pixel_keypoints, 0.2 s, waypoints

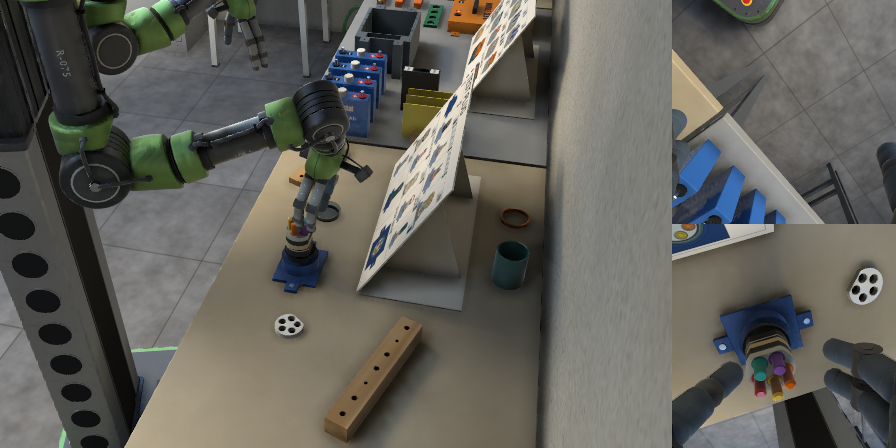R -38 -19 1291, -19 82 54, -38 45 -81, 55, tips 0 -37 145, 12 35 147, -12 35 147. L -214 -400 1684, 0 77 63, -58 -52 63, 126, tips 0 75 145, 12 -74 147, -12 -74 147. Base. Camera 1802, 0 -77 -64

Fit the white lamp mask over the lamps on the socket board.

R489434472487502479474541475t500498500i500503500m500503500 L403165500 B500500500
